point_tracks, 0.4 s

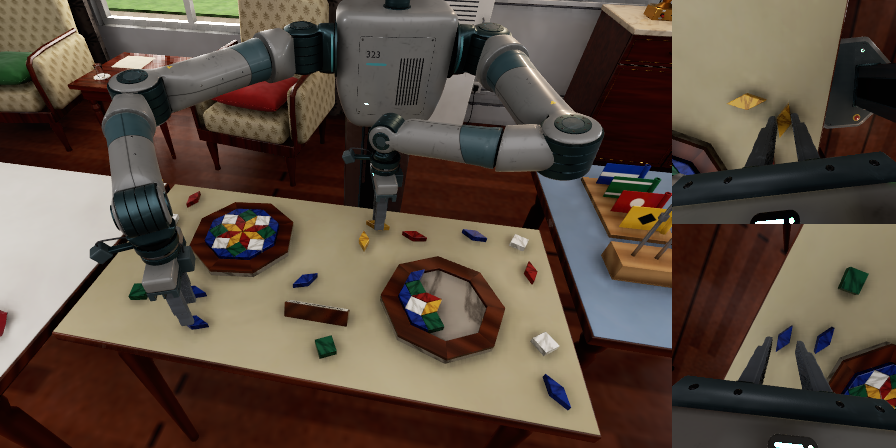R -296 169 751, 0 73 68, -19 -67 72, 41. L 112 -8 993, 0 73 68, -4 -68 73, 26. Base. Camera 695, 1 -73 -68
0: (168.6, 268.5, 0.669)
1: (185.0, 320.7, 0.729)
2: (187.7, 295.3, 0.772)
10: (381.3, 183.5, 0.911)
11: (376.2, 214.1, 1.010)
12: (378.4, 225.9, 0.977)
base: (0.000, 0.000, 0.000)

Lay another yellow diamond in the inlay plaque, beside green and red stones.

10: (382.1, 181.3, 0.907)
11: (377.3, 215.6, 0.996)
12: (378.3, 220.8, 0.981)
